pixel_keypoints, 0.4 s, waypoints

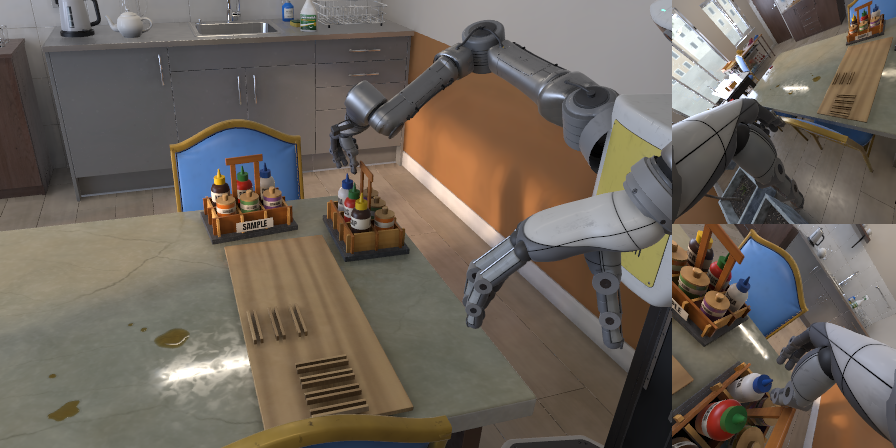R 30 -155 1532, 15 82 55, -50 -42 76, 39, tips 14 23 134, 26 79 136, 7 78 135, -11 45 65. L 200 89 554, -1 88 47, 94 17 -30, 104, tips 9 10 133, 25 -112 135, 7 -113 135, -11 -113 131. Base. Camera 763, 1 -88 -47

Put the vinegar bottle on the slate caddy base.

R496317519509384519493374520t500500500i500501500m500501500r500499507 L732468500 B500500500
